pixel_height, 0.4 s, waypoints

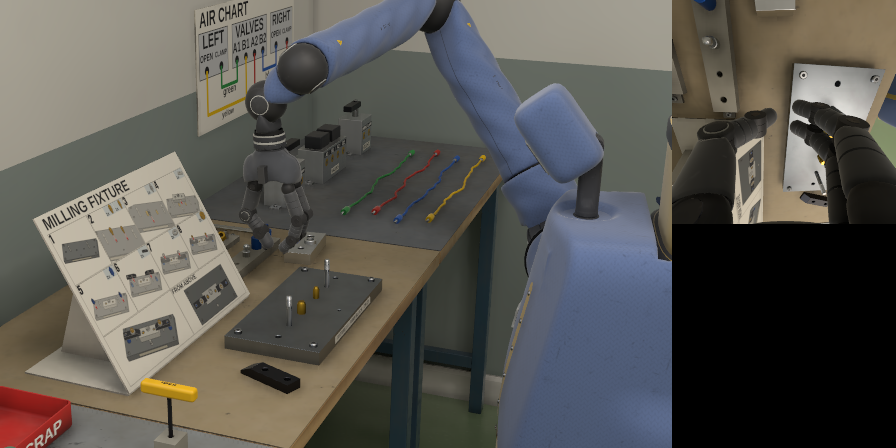R -100 665 1818, 7 100 -3, 94 -8 -34, 18, tips 0 -21 177, 15 20 178, -15 19 178. Base. Camera 766, 1 33 94, 100 -2 0

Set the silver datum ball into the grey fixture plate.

R243230076501500503501t500500500i500501500m500500500 B500500500
